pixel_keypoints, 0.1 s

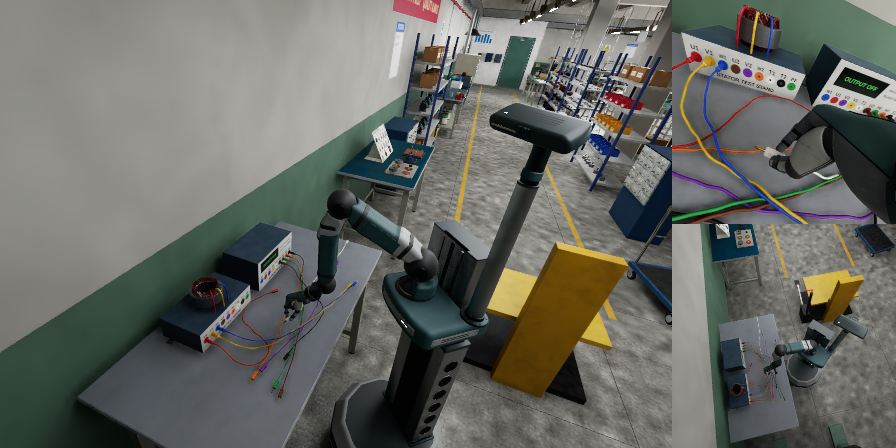R -193 383 1394, -29 93 23, -76 -37 54, 1, tips 16 35 124, 16 58 125, 6 45 63. Base. Camera 1108, 8 -86 -51

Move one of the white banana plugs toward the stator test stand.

R457595505450634508448632503t500506498i501494498m500500500 B500500500
